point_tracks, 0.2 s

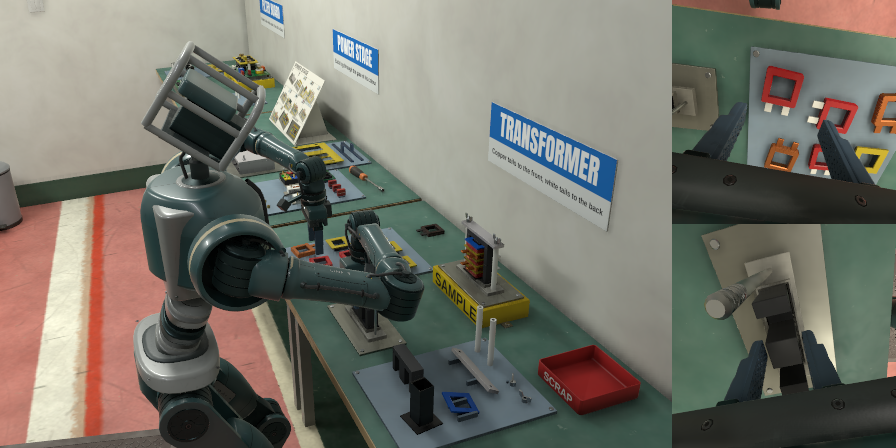R 71 189 1702, 3 90 43, -94 17 -29, 37. L -54 51 1854, 4 90 43, -24 -41 88, 73. Base. Camera 1776, -4 -90 -43
0: (363.2, 256.9, 1.651)
1: (374.6, 297.9, 1.710)
2: (353.1, 302.6, 1.694)
10: (312.3, 200.9, 1.802)
11: (311.2, 234.5, 1.895)
12: (318.8, 249.8, 1.814)
base: (0.000, 0.000, 0.000)

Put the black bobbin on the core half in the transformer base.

0: (363.0, 245.7, 1.635)
1: (374.6, 287.5, 1.695)
2: (352.9, 292.1, 1.678)
10: (312.3, 200.8, 1.802)
11: (311.1, 234.5, 1.895)
12: (318.8, 249.7, 1.813)
